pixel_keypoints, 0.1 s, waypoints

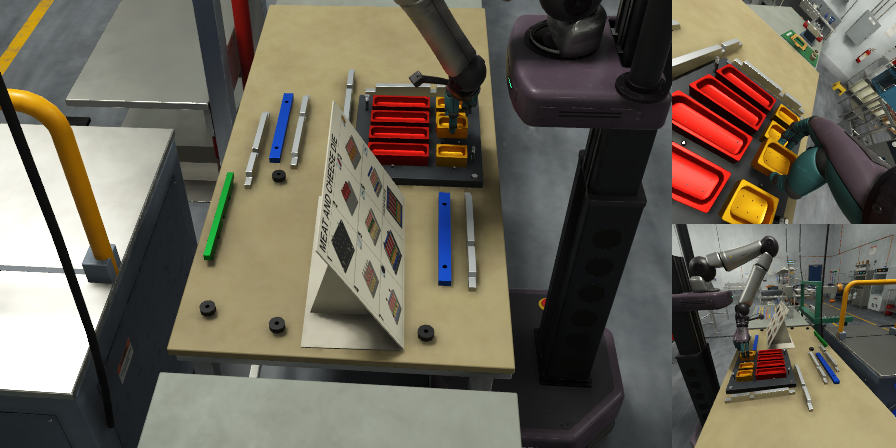R 268 -237 1838, 3 72 69, 10 -69 72, 40, tips 15 20 124, 24 75 125, 7 75 125, -10 42 56, -22 42 51. Base. Camera 2058, -3 -72 -70

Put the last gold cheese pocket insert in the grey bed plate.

R618289507615362509614344504t503528492i498485497m499486496r500500500l500500500 B500501500
